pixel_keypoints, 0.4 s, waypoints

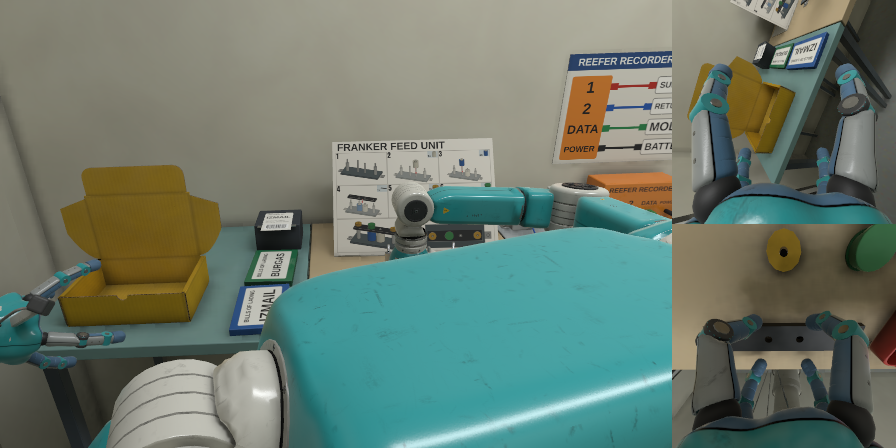R 145 160 892, 3 92 39, 72 25 -64, 65, tips 0 -39 123, 39 0 123, 0 39 123, -39 0 123. L -355 126 617, 39 -1 92, 87 33 -36, 126, tips 0 73 123, 73 0 123, 0 -73 123, -73 0 123. Base. Camera 532, -3 -92 -40

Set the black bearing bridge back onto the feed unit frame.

R573546506553614507590639503t500500500i500500500m500501500r500500500 L151664500 B500500500
